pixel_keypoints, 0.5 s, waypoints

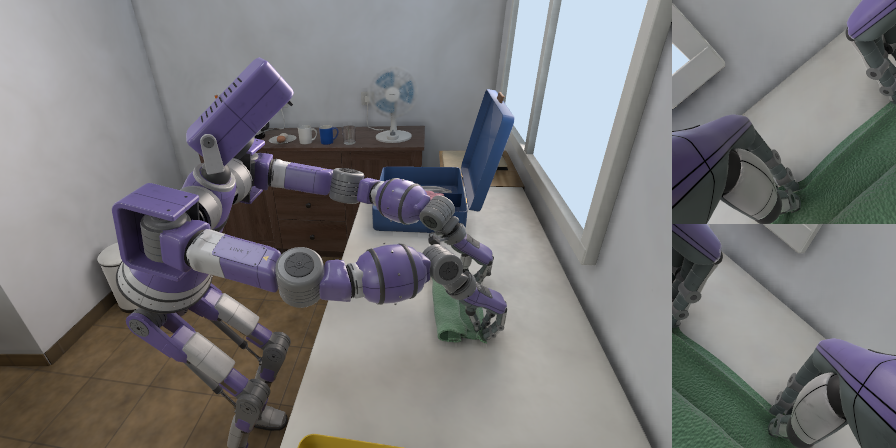R 340 238 898, 10 87 49, 99 -6 -9, 0, tips 16 36 125, 21 50 126, 3 50 125, -13 48 122. L 371 157 1036, 10 87 48, -94 -8 33, 0, tips 17 -37 125, 22 -51 126, 3 -45 123, -13 -47 122. Base. Camera 690, -7 -87 -49

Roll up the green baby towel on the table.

R645571482636635483645635483t505538481i498477488m501489494r500500500 L636512487628569489637570489t503463481i496525487m502506496r500499500
